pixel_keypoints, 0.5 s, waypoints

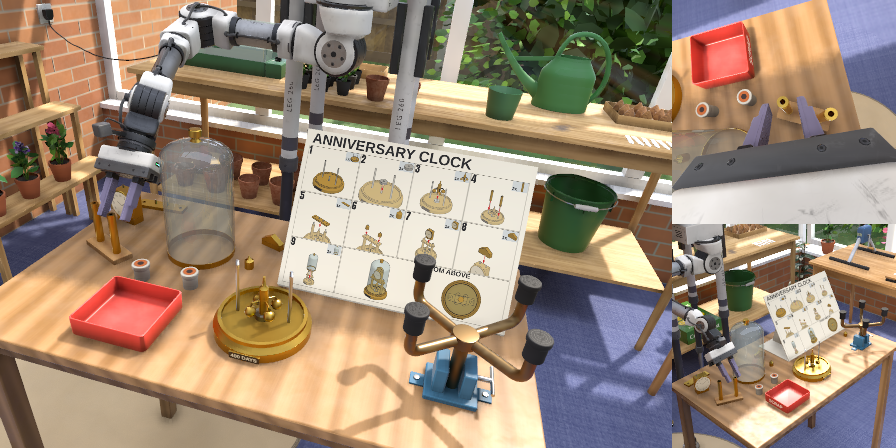R -418 -22 914, -22 96 -17, -97 -20 15, 36. Base. Camera 567, 9 -86 -50

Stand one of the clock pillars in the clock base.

R296409501283499504273496498 B500500500
